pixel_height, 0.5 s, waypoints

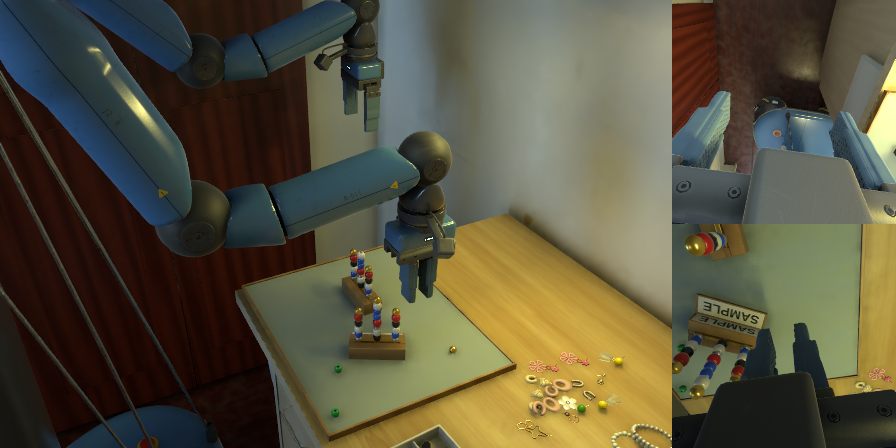R 108 604 806, -1 100 0, 91 1 41, 20. L 37 498 1265, 0 100 0, 37 0 -93, 94. Base. Camera 695, -1 51 86, 100 3 0

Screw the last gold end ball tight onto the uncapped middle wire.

R454333044500500499500 L360116197 B500500500
